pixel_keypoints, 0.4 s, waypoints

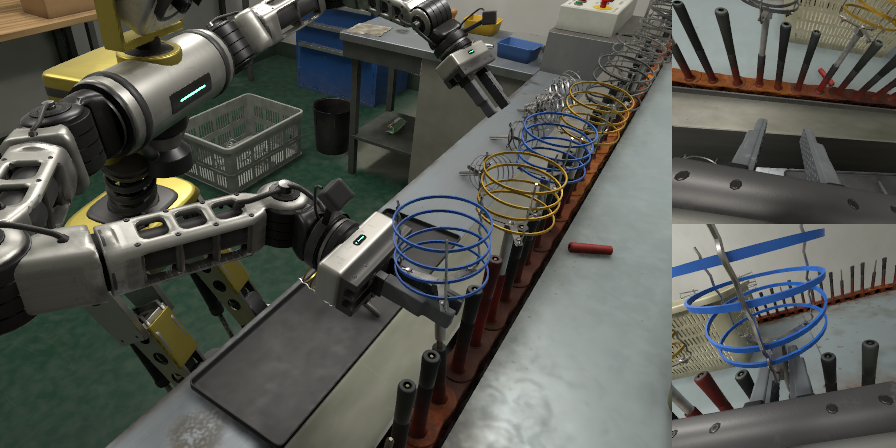R 108 82 518, 81 45 -37, -57 49 -66, 11. L 300 -222 982, 58 81 -4, -67 45 -59, 40. Base. Camera 682, 2 -81 -58

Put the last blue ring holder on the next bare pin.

R510555514611631508603649522 L620246501 B500500500
